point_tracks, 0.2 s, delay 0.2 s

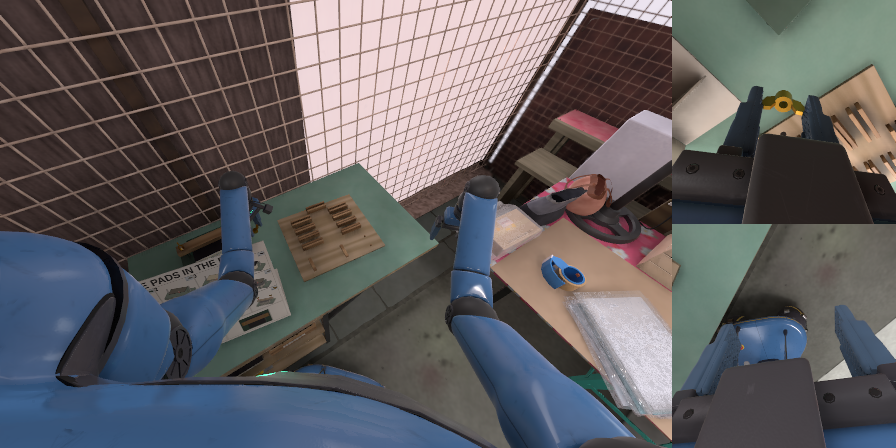R 369 46 806, 0 59 81, 97 19 -14, 94. L -300 15 904, 0 59 80, 41 -74 54, 41. Base. Camera 879, 0 -59 -81
0: (463.5, 214.3, 0.709)
1: (430.1, 233.6, 0.814)
2: (466.3, 240.6, 0.798)
10: (243.1, 205.7, 0.807)
11: (257.8, 220.9, 0.920)
12: (248.1, 233.3, 0.888)
base: (0.000, 0.000, 0.000)

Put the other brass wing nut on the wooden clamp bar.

0: (463.5, 214.3, 0.709)
1: (430.1, 233.6, 0.814)
2: (466.3, 240.7, 0.798)
10: (220.4, 195.1, 0.829)
11: (237.7, 212.6, 0.938)
12: (227.2, 221.4, 0.913)
